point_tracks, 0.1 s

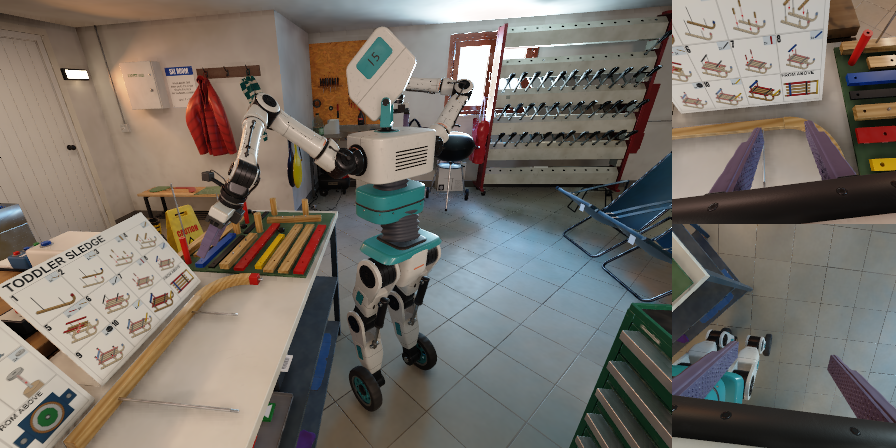R 306 -446 1573, 4 92 40, 82 -26 51, 128. L -371 67 888, -52 76 39, 9 -41 91, 59. Base. Camera 602, -4 -92 -40
0: (395.3, 111.6, 1.525)
1: (383.8, 138.0, 1.535)
2: (404.5, 134.7, 1.610)
10: (222.6, 214.2, 0.841)
11: (213.3, 239.7, 0.924)
12: (200.5, 252.7, 0.852)
base: (0.000, 0.000, 0.000)

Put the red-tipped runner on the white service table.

0: (395.2, 111.6, 1.524)
1: (383.7, 138.0, 1.535)
2: (404.5, 134.7, 1.610)
10: (228.2, 235.5, 0.833)
11: (215.4, 258.1, 0.913)
12: (203.3, 271.2, 0.848)
